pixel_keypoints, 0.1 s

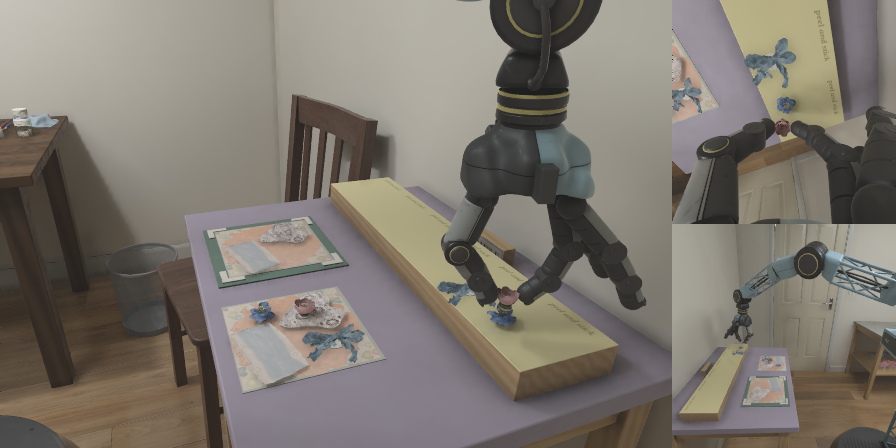R 185 65 514, 5 90 42, 100 -3 -6, 20, tips 0 -24 176, 30 111 168, 0 19 178, -30 111 167. Base. Camera 373, 1 -91 -42

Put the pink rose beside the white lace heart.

R637407567620559559642558561t500502499i500501499m500496499r500500500 B500500500
